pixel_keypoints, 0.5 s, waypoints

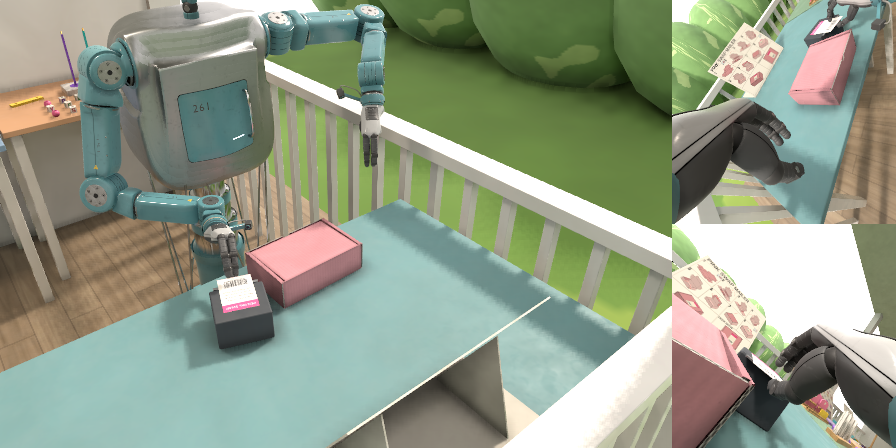R -233 112 1263, 25 92 -29, 17 -34 -93, 22, tips 15 30 123, 21 66 124, 4 68 125. L 88 -182 1526, 1 83 55, -5 -55 83, 40, tips 15 -19 124, 21 -75 125, 4 -74 125. Base. Camera 1628, -2 -84 -55

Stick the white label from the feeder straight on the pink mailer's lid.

R387503495397581497397573492t499498501i500499501m500495501 L532338500530391502532408498t500500500i500500500m500500500
